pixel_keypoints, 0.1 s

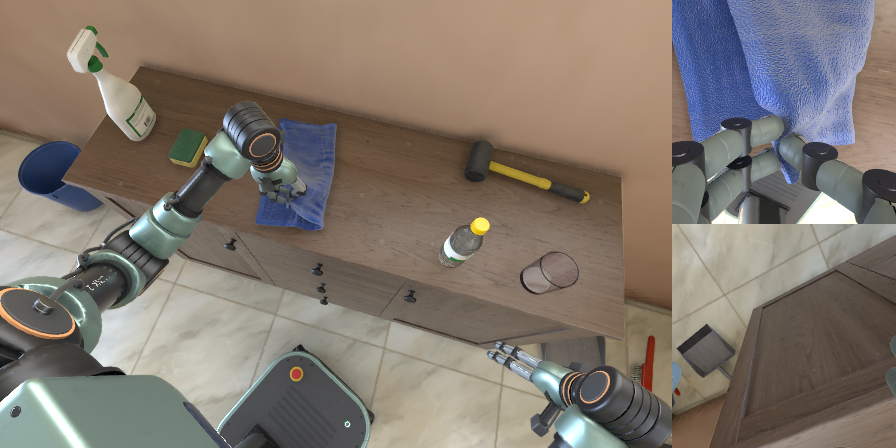R 366 290 647, 6 28 96, -76 -61 23, 126, tips 0 -75 146, 12 74 147, -12 74 147. L -107 -63 768, 11 36 93, 98 12 -16, 0, tips 0 6 143, 12 -8 145, -12 -9 145. Camera 782, -1 -39 -92

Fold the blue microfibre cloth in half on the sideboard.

R729745500 L435416504454458504446456503t500484491i500515493m500514493
